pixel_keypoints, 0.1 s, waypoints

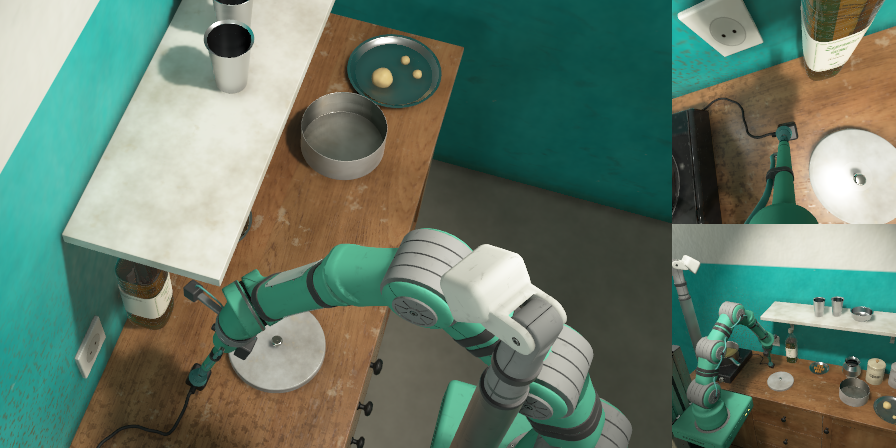R -245 273 1760, -39 50 78, 33 -71 62, 40. Camera 1704, 5 -51 -86

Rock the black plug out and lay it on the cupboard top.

R384686497357747497370706497
